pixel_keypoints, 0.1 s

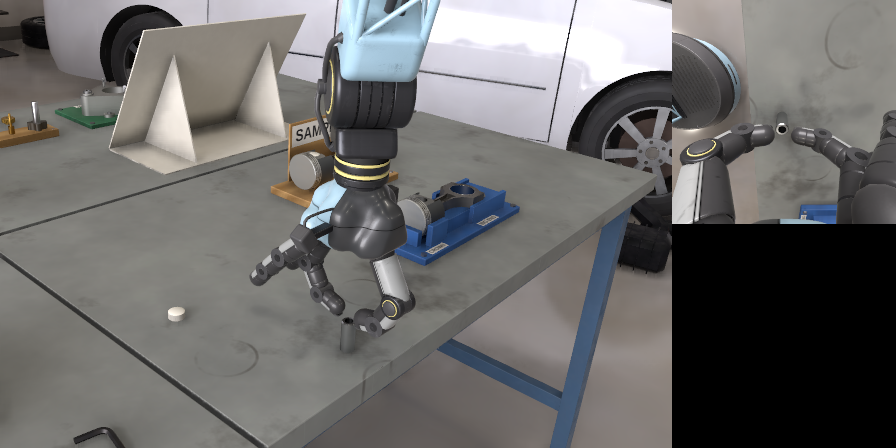R 15 110 822, -7 90 44, -74 -34 58, 20, tips 0 -24 158, 30 125 157, 0 19 160, -30 125 157. Camera 490, 5 -91 -42

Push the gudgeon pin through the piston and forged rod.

R519509503521651506501634500t500504499i500500500m500495500r500499500
